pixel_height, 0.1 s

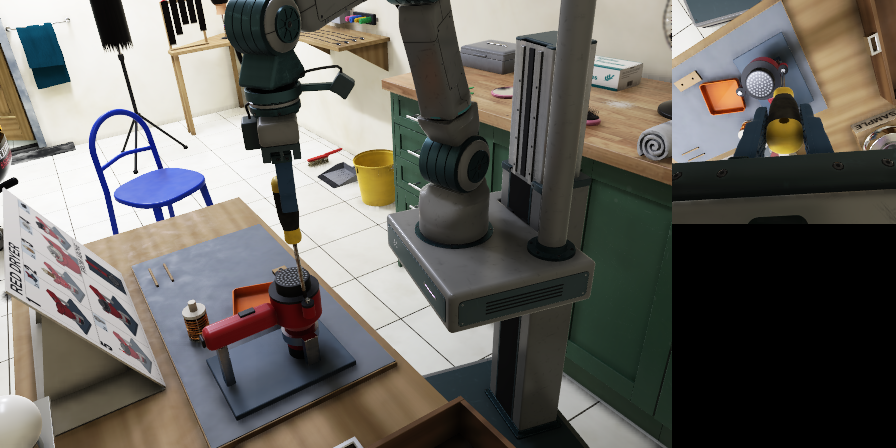R -94 315 668, -1 100 1, 12 1 -99, 32. Base. Camera 647, -4 48 88, 100 9 0

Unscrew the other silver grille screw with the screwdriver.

R288194333500563500491 B500500500
